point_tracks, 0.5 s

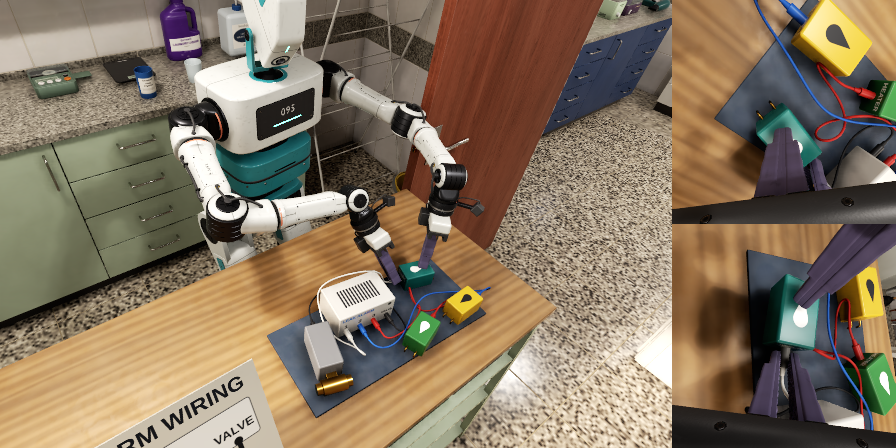R 154 142 1157, 43 79 44, 34 30 -89, 11. L 233 104 1158, -14 83 54, -13 52 -84, 0. Base. Camera 919, 8 -73 -68
0: (374.9, 241.8, 1.105)
1: (390.0, 274.1, 1.171)
2: (395.4, 278.9, 1.143)
10: (434.3, 224.7, 1.094)
11: (422.7, 264.4, 1.150)
12: (422.4, 259.9, 1.167)
base: (0.000, 0.000, 0.000)

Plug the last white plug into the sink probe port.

0: (375.7, 242.3, 1.105)
1: (391.6, 275.3, 1.167)
2: (395.1, 278.4, 1.149)
10: (432.0, 230.8, 1.108)
11: (419.3, 269.2, 1.165)
12: (419.0, 264.5, 1.182)
